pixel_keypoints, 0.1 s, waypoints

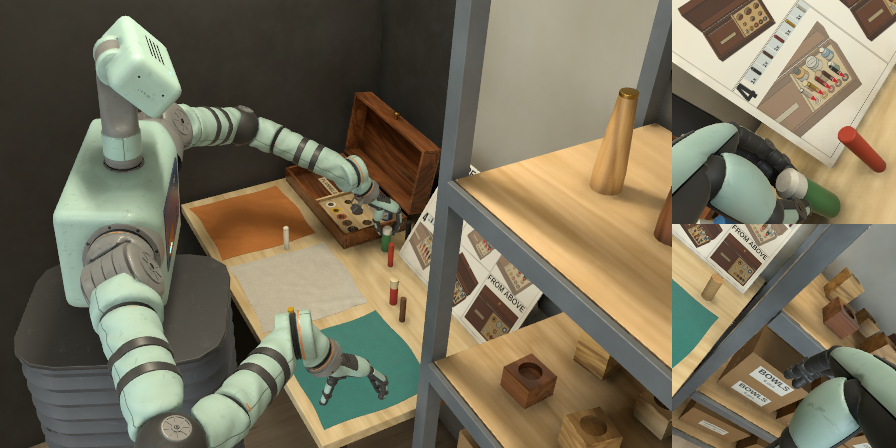R 28 296 1321, -1 81 59, 97 -13 19, 81, tips 13 -10 103, 18 89 104, 3 90 105. L 129 18 1941, -1 81 59, -98 11 -16, 15, tips 13 -24 104, 18 -55 105, 4 -49 105. Base. Camera 1218, 0 -81 -59

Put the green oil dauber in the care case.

R516680500487761500543746500t500500500i500500500m500500500 L553430489547492489554491488t501491498i499508497m500502499 B500500499
